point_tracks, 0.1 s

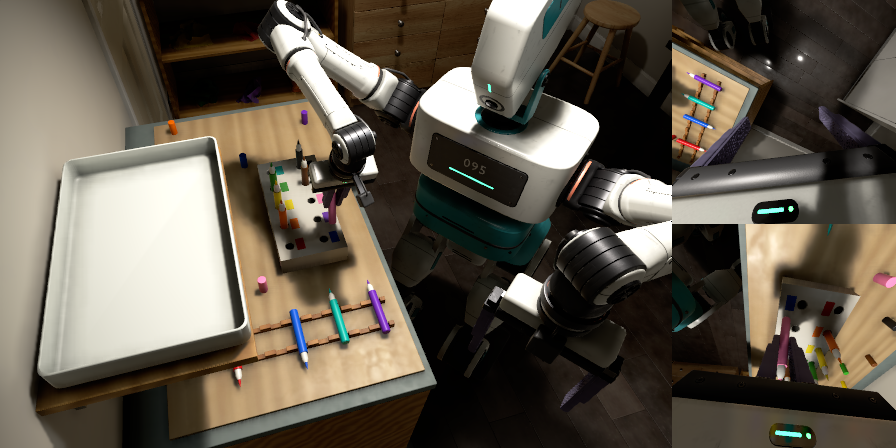R -9 -53 1074, -15 34 93, -96 18 -23, 17. L 260 206 672, 0 64 77, 79 47 -39, 128. Base. Camera 929, 0 -64 -77
0: (339.8, 176.5, 0.962)
1: (338.9, 198.1, 1.078)
2: (323.2, 200.9, 1.070)
10: (549.9, 329.8, 0.580)
11: (571.7, 401.7, 0.644)
12: (472.5, 339.6, 0.701)
base: (0.000, 0.000, 0.000)

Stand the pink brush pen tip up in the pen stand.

0: (330.0, 173.6, 0.978)
1: (325.9, 187.9, 1.096)
2: (317.5, 189.5, 1.092)
10: (549.7, 329.8, 0.580)
11: (571.5, 401.7, 0.644)
12: (472.3, 339.6, 0.701)
